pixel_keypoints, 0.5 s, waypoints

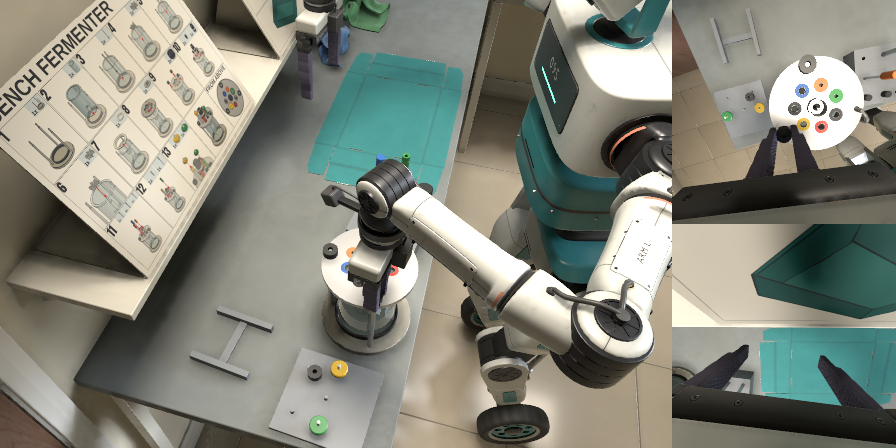R -33 -330 1226, 0 63 77, 41 -70 58, 128. L 65 118 912, 0 63 77, 43 -70 57, 25. Base. Camera 973, 0 -63 -77

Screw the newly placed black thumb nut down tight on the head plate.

R483204500 L542541501536584506540627495 B500500500
